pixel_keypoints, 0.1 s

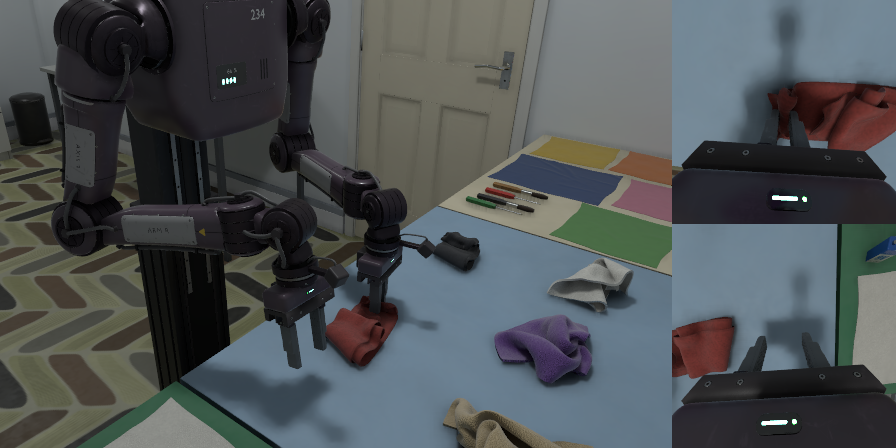R -45 199 862, 11 95 28, -61 29 -74, 51. L 83 160 1096, -3 91 42, -47 35 -81, 14. Base. Camera 1425, 2 -90 -45

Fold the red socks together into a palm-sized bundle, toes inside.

R461582500 L543542499537626502543615498 B500500500
